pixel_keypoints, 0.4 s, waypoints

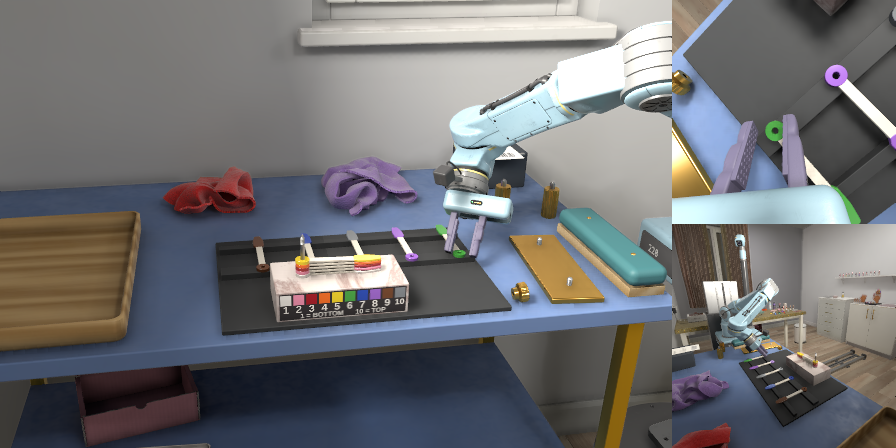R 186 34 1190, -25 94 -22, -92 -17 34, 28. Camera 547, 1 -91 -41

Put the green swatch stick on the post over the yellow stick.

R631426500626534502605528498
